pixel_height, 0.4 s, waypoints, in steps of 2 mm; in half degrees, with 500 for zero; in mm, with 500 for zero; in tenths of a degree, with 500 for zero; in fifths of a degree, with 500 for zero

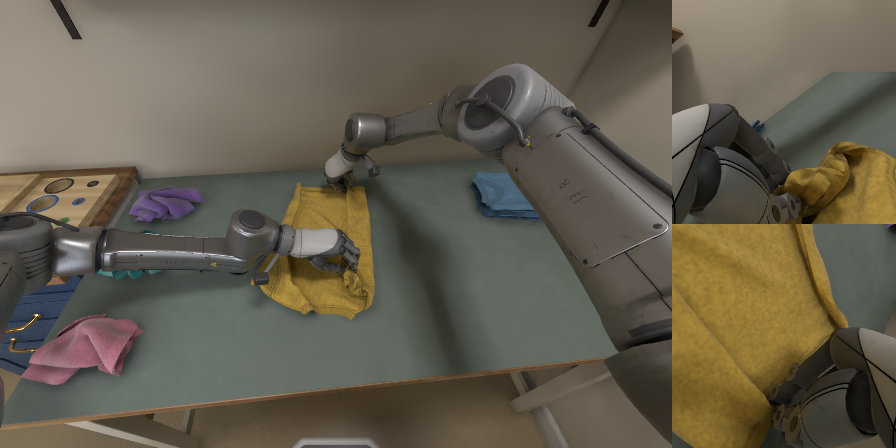R 38 532 677, 35 82 46, -92 39 0, 0, tips 21 60 129, 28 65 138, 6 46 130, -11 51 131. L 23 533 368, 48 88 4, -87 48 -9, 0, tips 18 -48 131, 22 -64 135, 6 -60 134, -12 -58 132. Base. Head 0 46. Camera 1347, 0 72 69, 100 0 0

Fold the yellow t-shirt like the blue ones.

R346185405499500500500t502521487i492469487m500500499r500500500 L334268408t503472484i499523490m500508496r500500500 B500500500
